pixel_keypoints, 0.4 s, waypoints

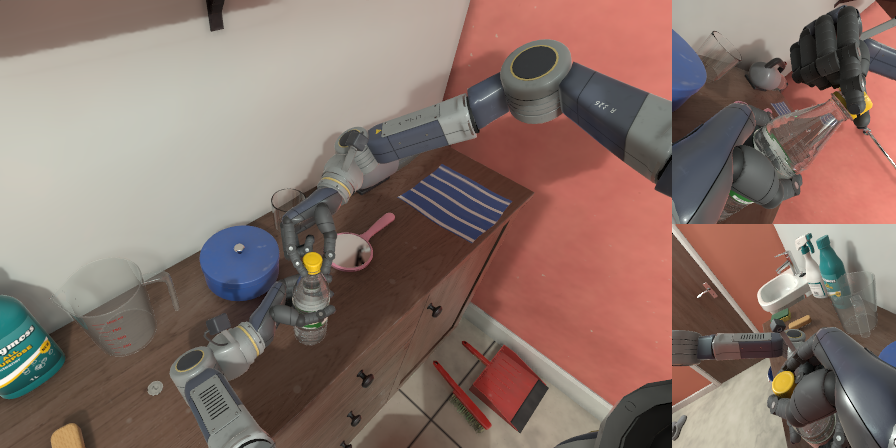R -38 68 623, 15 94 -32, -98 9 -19, 10, tips 15 26 124, 15 60 126, 6 43 73, -10 40 66, -22 39 59. L -16 130 702, 99 -4 15, 14 71 -69, 35, tips 16 -23 123, 21 -84 126, 4 -62 126, -12 -70 121, -26 -90 109. Camera 696, 7 -71 -70

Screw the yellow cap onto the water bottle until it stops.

R466459500481564497468566500t504535487i506469484m500501495r500500495l501500497 L422617504492623509489595495t500483497i500500500m500509497r500500500l500503501
